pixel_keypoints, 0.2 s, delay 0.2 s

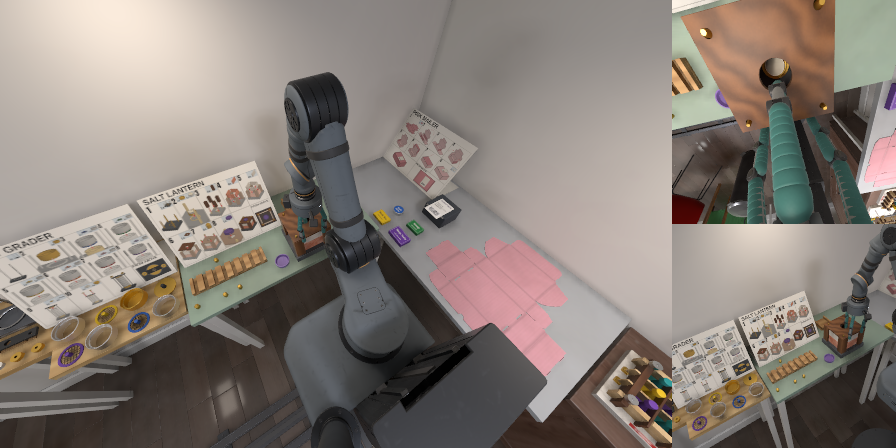R -95 23 843, -1 58 81, 49 -71 51, 78. Base. Camera 840, 0 -59 -81

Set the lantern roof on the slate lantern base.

R471477501466524496482492505
